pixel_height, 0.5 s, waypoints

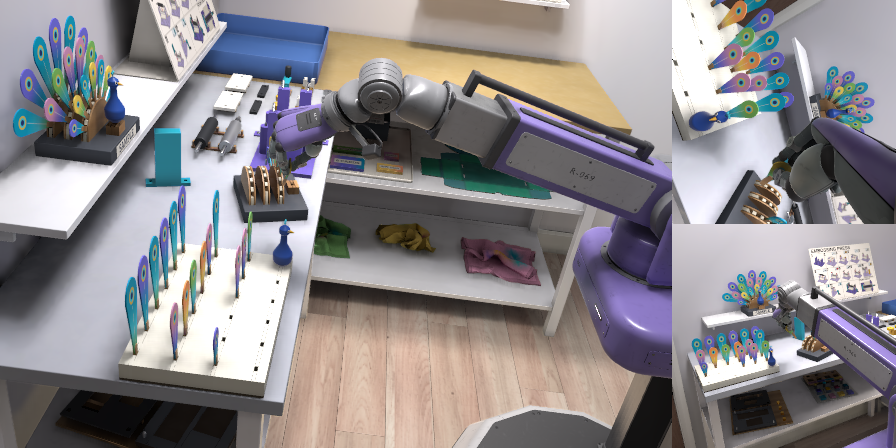R -22 554 1108, -13 86 49, -97 0 -25, 0, tips 14 41 121, 24 53 121, 5 52 123, -8 28 64, -17 31 57. Base. Camera 698, 5 51 86, 99 -11 0

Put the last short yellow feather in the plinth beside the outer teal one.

R288168099516495502500t500513494i498494497m500492496r500500499l500500501 B500500500
